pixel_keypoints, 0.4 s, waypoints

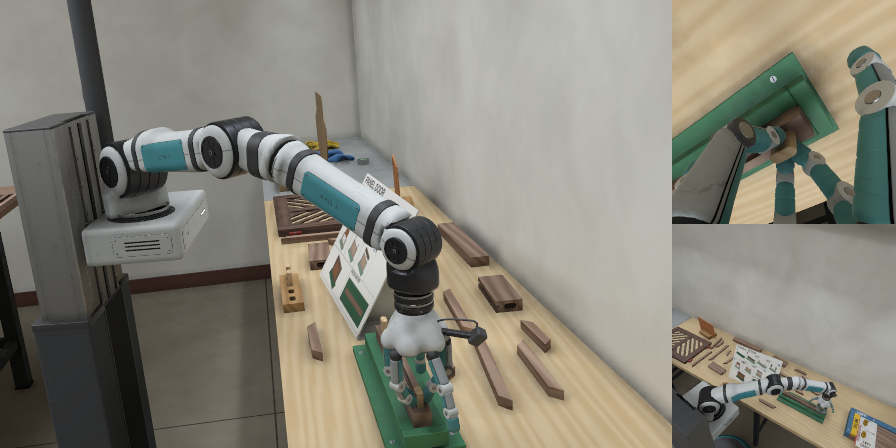R 128 269 1107, 7 96 28, -99 11 -12, 6, tips 0 -11 144, 89 -29 145, 5 10 145, -5 9 145, -89 -29 145. Base. Camera 644, -8 -96 -27

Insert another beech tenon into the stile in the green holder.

R578641497590744498571747497t500499500i500500500m501501500r500501500l499500500 B500500500
